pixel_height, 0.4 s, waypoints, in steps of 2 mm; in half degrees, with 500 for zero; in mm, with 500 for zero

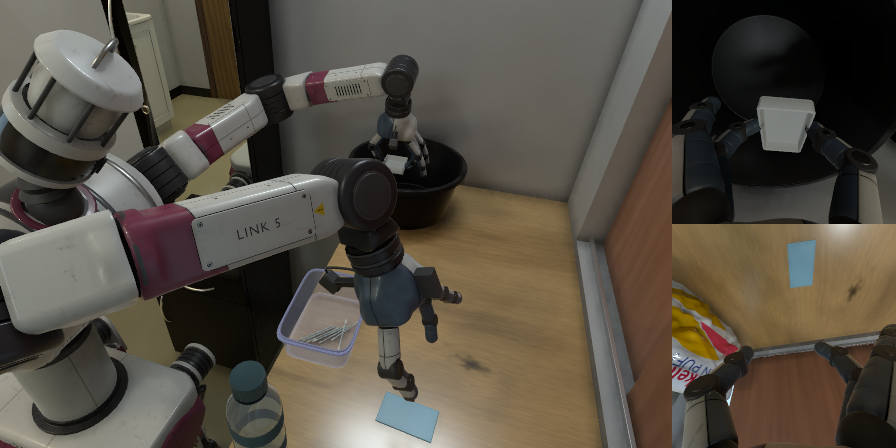R 102 449 333, 38 91 -18, 44 0 90, 70, tips 0 -45 145, 23 102 129, 0 43 146, -23 101 131. L 148 533 988, 4 98 18, -96 -1 27, 49, tips 0 35 144, 23 -77 145, 0 -32 146, -23 -78 145. Camera 1462, 0 59 80, 100 0 0

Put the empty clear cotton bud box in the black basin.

R419357506500500500501t500500500i500500500m500500500r500502498 L395189422501501499485t500470490i500500500m500543481r500500500
